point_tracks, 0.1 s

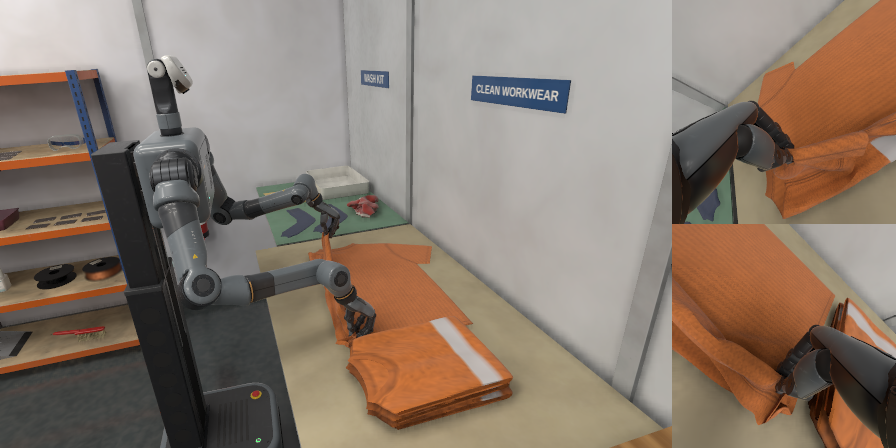R 61 322 1233, -15 94 32, 95 5 30, 0, tips 11 32 124, 23 43 122, 6 49 125, -13 48 121. L -29 40 1627, -7 94 34, -96 2 -28, 0, tips 15 -39 124, 24 -52 125, 6 -52 125, -13 -48 121. Base. Camera 791, -6 -92 -38
0: (362.1, 295.2, 1.195)
1: (352.1, 330.5, 1.230)
2: (358.4, 330.3, 1.236)
3: (0.011, 0.032, 0.124)
4: (0.023, 0.043, 0.122)
5: (0.006, 0.049, 0.125)
6: (-0.013, 0.048, 0.121)
10: (329.8, 204.1, 1.587)
11: (325.3, 233.1, 1.625)
12: (330.1, 232.9, 1.630)
13: (0.015, -0.039, 0.124)
14: (0.024, -0.052, 0.125)
15: (0.006, -0.052, 0.125)
16: (-0.013, -0.048, 0.121)
base: (0.000, 0.000, 0.000)

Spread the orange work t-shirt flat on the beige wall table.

0: (365.6, 293.1, 1.196)
1: (356.2, 328.6, 1.232)
2: (362.4, 328.3, 1.238)
3: (0.023, 0.078, 0.101)
4: (0.022, 0.025, 0.111)
5: (0.006, 0.036, 0.118)
6: (-0.012, 0.048, 0.121)
10: (330.4, 204.3, 1.588)
11: (325.8, 233.3, 1.626)
12: (330.6, 233.1, 1.631)
13: (0.023, -0.081, 0.101)
14: (0.022, -0.028, 0.113)
15: (0.006, -0.039, 0.118)
16: (-0.012, -0.048, 0.121)
base: (0.000, 0.000, 0.001)
